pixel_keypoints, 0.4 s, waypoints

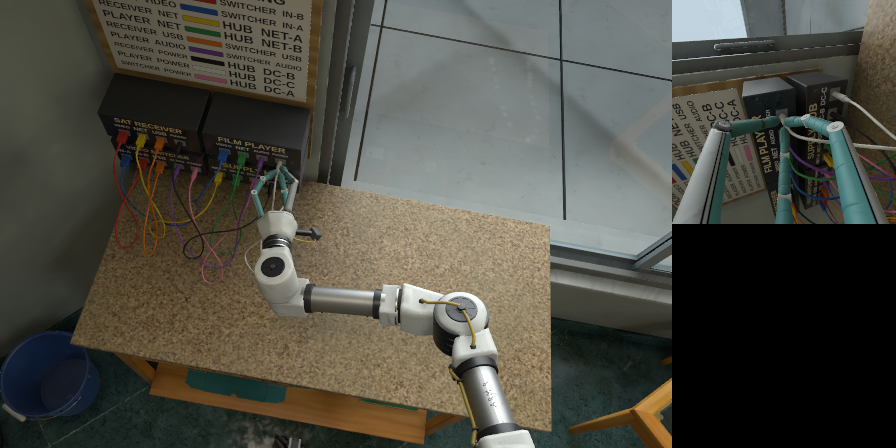R -133 -114 1298, -6 -75 66, -67 52 54, 7, tips 0 -15 200, 8 2 199, -6 5 199. Base. Camera 1419, 8 -44 -89

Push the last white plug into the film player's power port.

R443475505446414505441422502t500501500i487497496m511496496 B500500500
